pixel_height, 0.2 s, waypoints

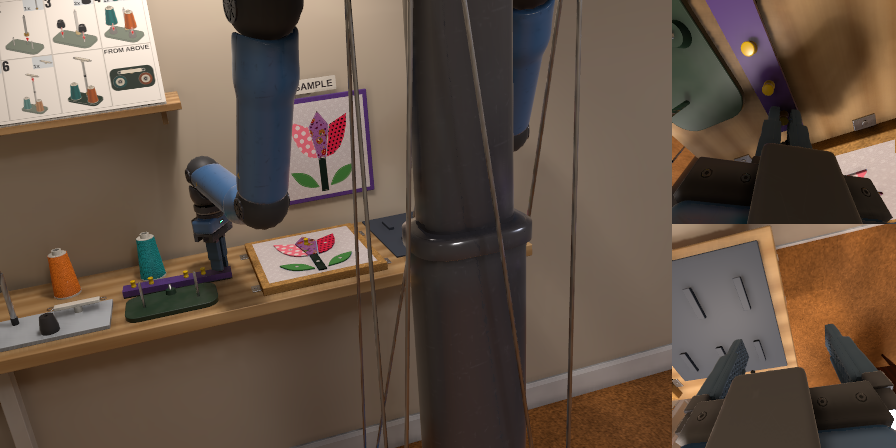R 338 473 1612, 0 100 0, 96 0 26, 94. L -336 578 1365, 0 100 0, 32 0 95, 12. Base. Camera 614, -4 35 94, 99 10 0

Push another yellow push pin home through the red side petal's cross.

R481164141 L218262037500500500488 B500500500
